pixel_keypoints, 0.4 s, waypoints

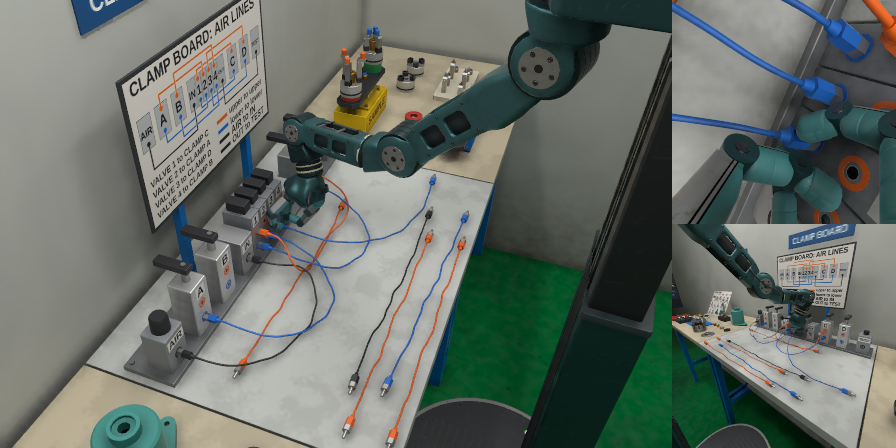R -121 12 1442, -46 76 46, -83 -56 9, 25, tips 0 28 104, 16 9 136, -14 8 136. Base. Camera 973, 0 -77 -64

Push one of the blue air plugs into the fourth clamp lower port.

R489440496467498507456481507t500461528i510506500m490506500
